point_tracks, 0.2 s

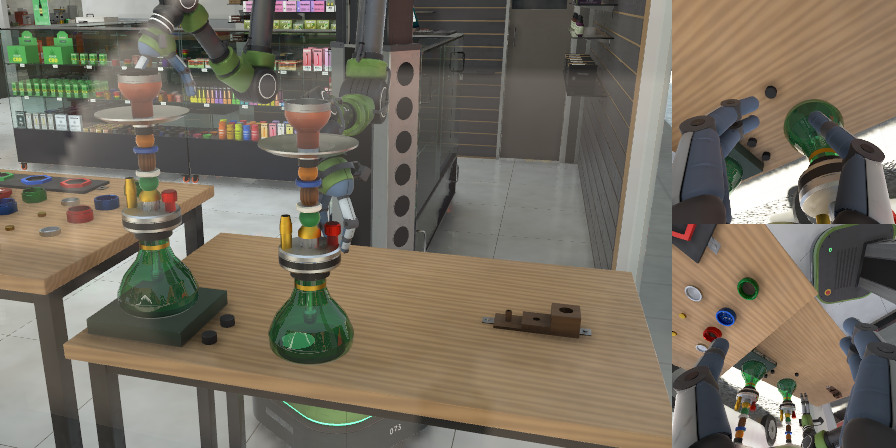R -421 -322 1685, 10 98 17, 83 -18 54, 126, tips 0 -72 145, 12 71 146, -12 71 147. L -5 27 1276, -1 95 30, 56 25 -79, 55, tips 0 37 146, 12 -35 147, -12 -35 147. Base. Camera 1277, 0 -95 -31
0: (155.7, 40.9, 1.665)
1: (133.5, 93.5, 1.646)
2: (190.8, 89.1, 1.724)
3: (0.000, -0.072, 0.145)
4: (0.012, 0.071, 0.146)
5: (-0.012, 0.071, 0.147)
10: (332.6, 174.3, 1.240)
11: (343.7, 243.1, 1.247)
12: (321.1, 232.1, 1.305)
13: (0.000, 0.037, 0.146)
14: (0.012, -0.035, 0.147)
15: (-0.012, -0.035, 0.147)
base: (0.000, 0.000, 0.000)

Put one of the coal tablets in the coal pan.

0: (155.7, 41.0, 1.665)
1: (133.4, 93.6, 1.646)
2: (190.8, 89.1, 1.724)
10: (321.1, 205.1, 1.263)
11: (332.1, 272.5, 1.270)
12: (310.7, 260.2, 1.330)
14: (0.012, -0.036, 0.147)
